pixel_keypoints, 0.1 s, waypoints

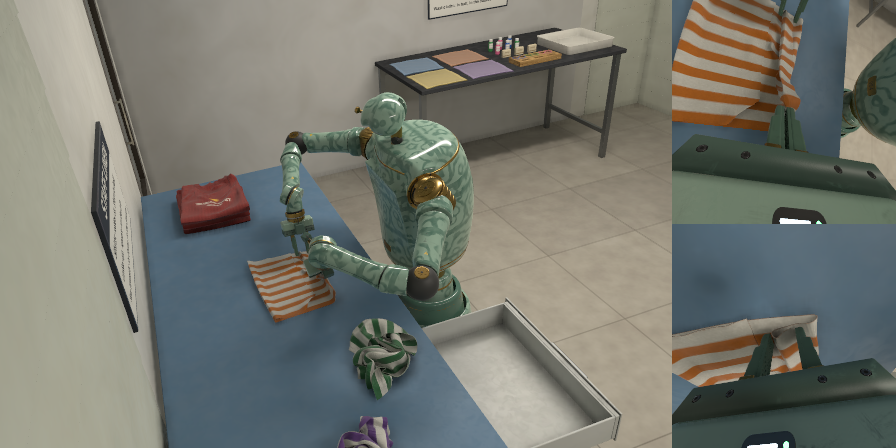R -121 97 2129, 16 94 29, 95 -23 23, 32. L -37 145 1836, 0 32 95, 92 -38 13, 2. Base. Camera 1986, -9 -85 -51

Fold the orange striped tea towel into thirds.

R460492500461540501472536500 L486553500489566500485568500 B500499500
